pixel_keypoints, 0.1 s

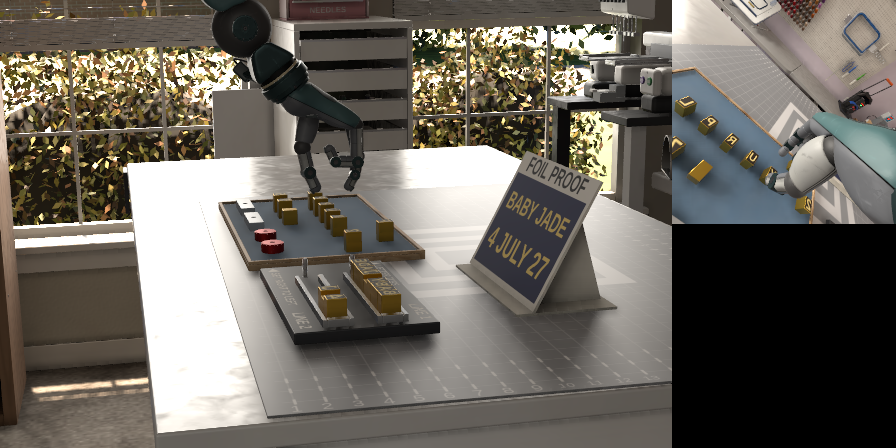R -5 -56 1486, 2 98 22, 98 -6 18, 17, tips 15 24 124, 16 70 125, 6 43 74. Base. Camera 348, -2 -98 -22

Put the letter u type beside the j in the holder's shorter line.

R493301499481437499511435499t500499500i500500500m500500500 B526500500
